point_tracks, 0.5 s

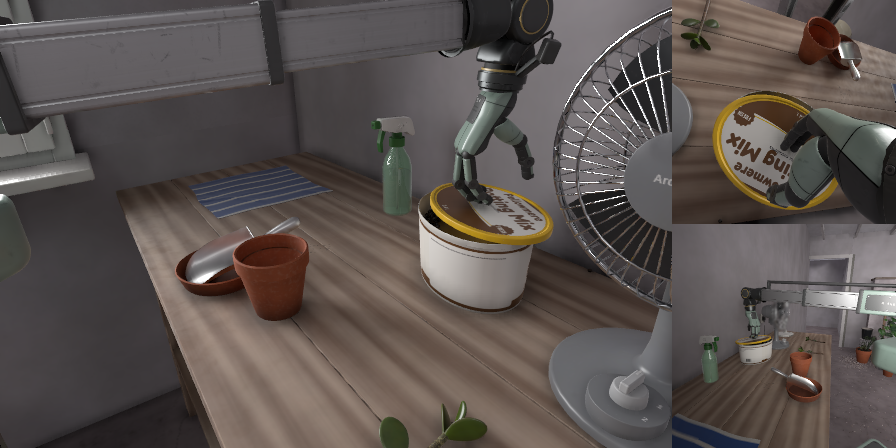R 257 -61 662, 56 76 34, -83 51 22, 56, tips 15 16 124, 21 82 125, 4 90 125, -12 79 122. Camera 390, -6 -91 -41
0: (469.7, 115.1, 0.620)
1: (528.9, 168.6, 0.653)
2: (482.7, 195.4, 0.670)
3: (0.015, 0.016, 0.124)
4: (0.021, 0.082, 0.125)
5: (0.004, 0.090, 0.125)
6: (-0.012, 0.079, 0.122)

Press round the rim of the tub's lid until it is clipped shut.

0: (489.4, 108.1, 0.619)
1: (555.7, 155.4, 0.648)
2: (501.9, 190.2, 0.670)
3: (0.015, 0.006, 0.124)
4: (0.021, 0.088, 0.125)
5: (0.004, 0.089, 0.125)
6: (-0.012, 0.088, 0.122)
